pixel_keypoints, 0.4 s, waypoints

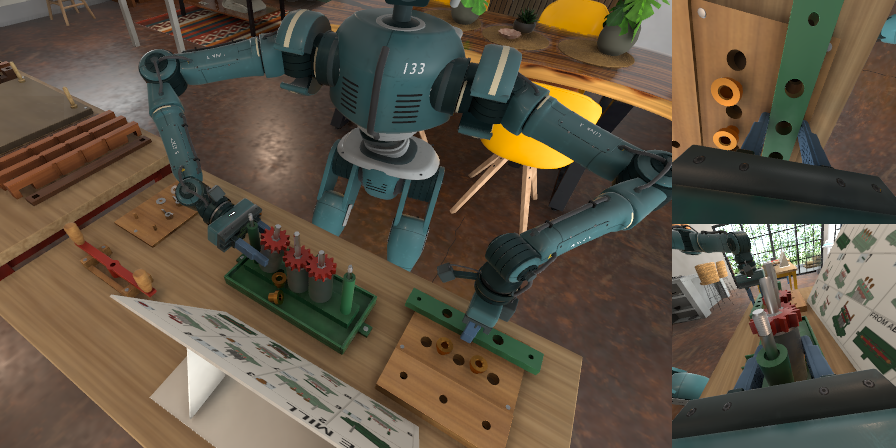R -131 54 740, 81 56 -17, -52 56 -64, 47. L 265 200 713, -4 71 70, 53 -58 62, 40. Base. Camera 1475, 5 -70 -72

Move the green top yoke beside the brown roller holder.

R389488499443523490425549499 L655593492641623505628674478 B500500500
